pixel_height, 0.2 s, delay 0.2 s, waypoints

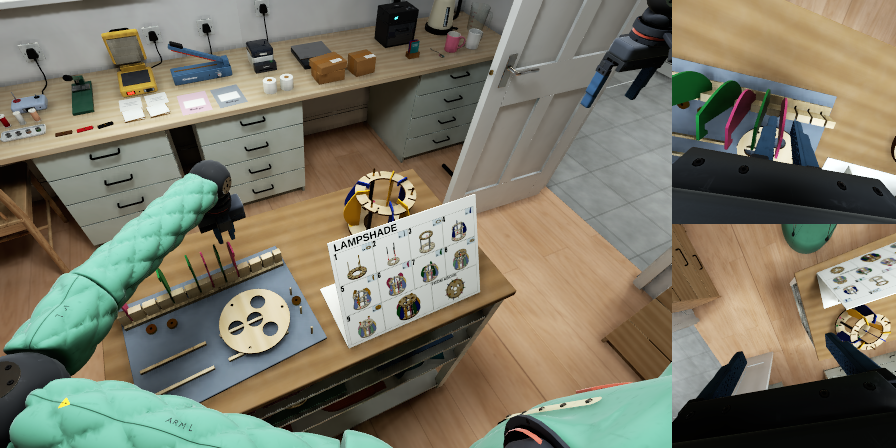R 601 433 745, 0 100 0, -95 0 -31, 110. L -259 792 627, -3 100 6, 87 0 49, 20. Base. Camera 970, 2 76 65, 100 -3 0

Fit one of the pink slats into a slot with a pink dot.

R610096537 L228245133500500500495 B500500500
